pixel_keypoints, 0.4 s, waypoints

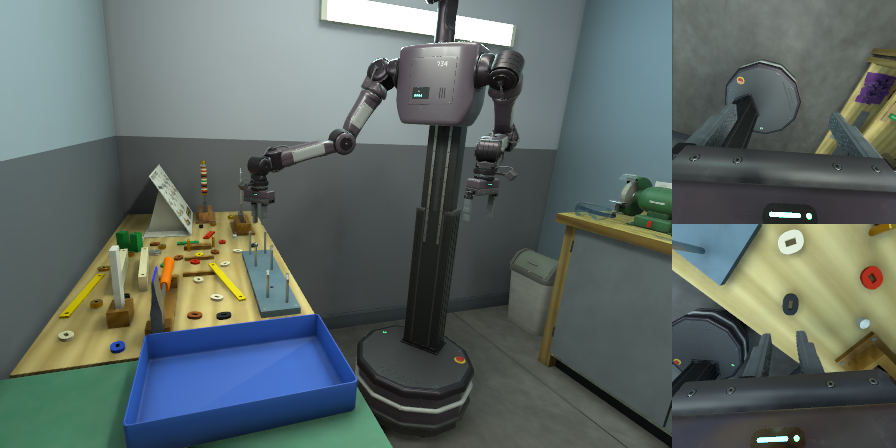R -293 -13 1445, -5 97 25, -91 -15 39, 29. L 462 -26 1227, -5 96 26, -82 11 -56, 110. Base. Camera 1252, 5 -97 -26

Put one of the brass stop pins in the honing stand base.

R423447500 L646432500628490500652484500 B592534434
